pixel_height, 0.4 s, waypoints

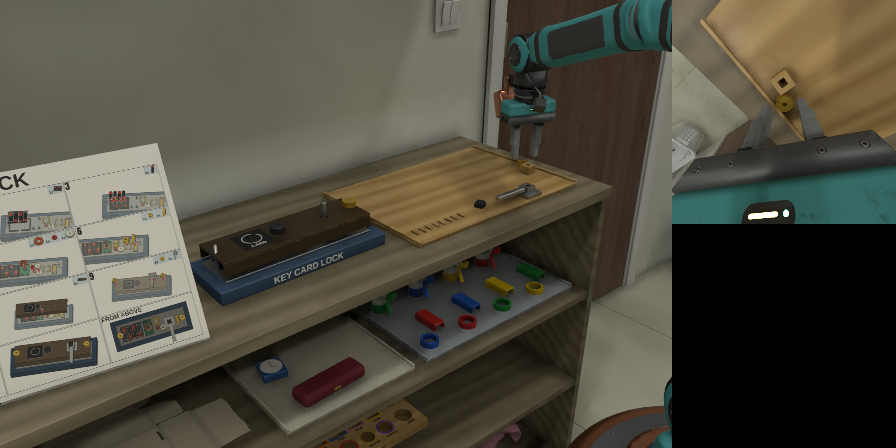R 409 546 1474, 0 100 -1, -97 0 -23, 37. Base. Camera 592, -2 43 90, 100 4 0

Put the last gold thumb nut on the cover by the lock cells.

R522159028500500500500 B500500500
